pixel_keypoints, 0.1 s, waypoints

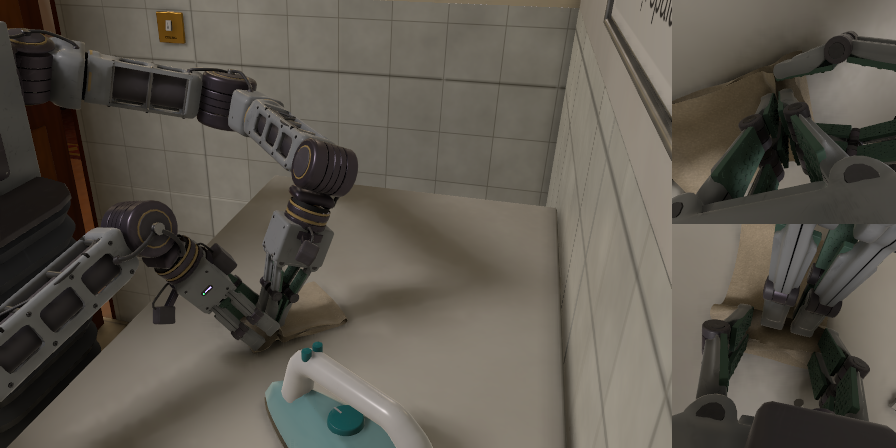R -126 141 945, 55 59 60, 44 41 -80, 70. L -97 128 956, -35 90 26, -81 -16 -56, 3. Camera 584, 0 -89 -46

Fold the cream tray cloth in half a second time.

R363579503407622501425667505 L466516502431619500447622503
